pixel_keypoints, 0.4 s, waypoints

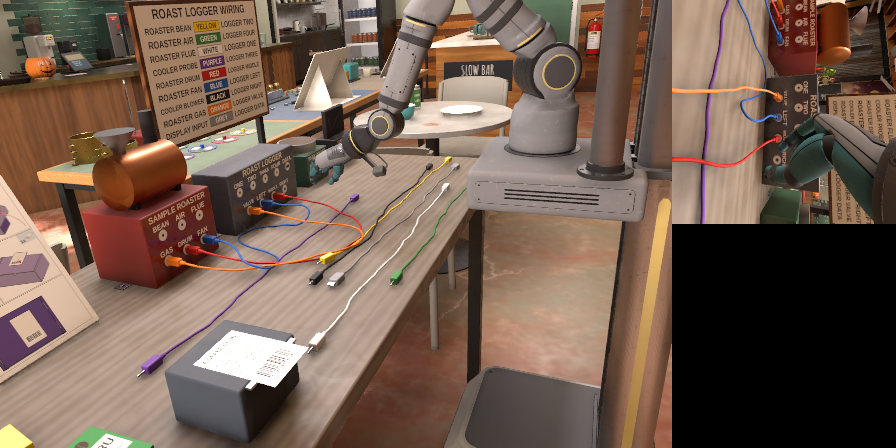R -30 -100 1233, -17 52 84, -98 0 -21, 14, tips 13 20 105, 13 58 106, 5 36 62. Base. Camera 448, -8 -92 -37

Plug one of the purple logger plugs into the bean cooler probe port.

R494381515512431506495429521t500500500i500500500
